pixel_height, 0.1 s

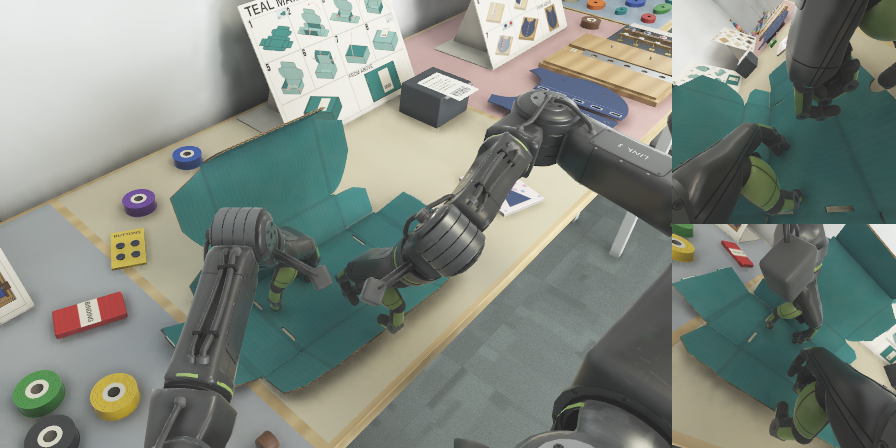R 59 634 544, 4 100 -4, -67 6 74, 23, tips 15 23 104, 16 78 108, 6 44 74, -10 40 66, -21 39 60. L -60 651 616, -11 99 8, -49 1 -87, 58, tips 15 -10 124, 25 -83 125, 6 -83 125, -10 -40 66, -21 -39 59. Base. Camera 669, 1 65 76, 100 -2 0

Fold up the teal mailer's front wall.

R391314019507500507506t501494502i500501500m500500500r500500500l500500500 L291299000497500499507t511505501i502496501m500500500r500500500l500500500
